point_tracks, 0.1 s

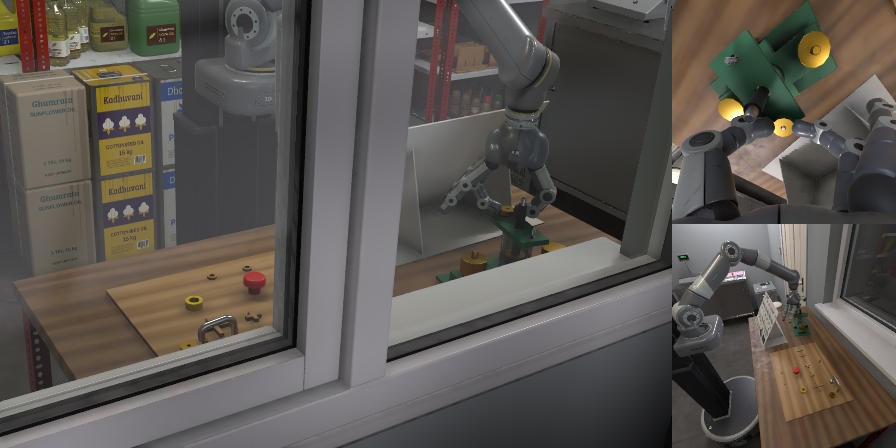R 317 -20 1699, -6 90 43, -96 -17 24, 20, tips 0 -24 157, 30 111 167, 0 20 159, -30 111 168. Base. Camera 1641, 6 -90 -43
0: (514.8, 151.6, 1.647)
1: (516.6, 213.8, 1.695)
2: (494.9, 210.1, 1.704)
3: (0.000, -0.024, 0.157)
4: (0.030, 0.111, 0.167)
5: (0.000, 0.020, 0.159)
6: (-0.030, 0.111, 0.168)
base: (0.000, 0.000, 0.000)

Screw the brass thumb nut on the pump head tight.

0: (515.0, 151.2, 1.647)
1: (512.9, 213.2, 1.694)
2: (499.4, 210.4, 1.702)
3: (0.000, -0.015, 0.153)
4: (0.030, 0.103, 0.172)
5: (0.000, 0.006, 0.153)
6: (-0.030, 0.103, 0.173)
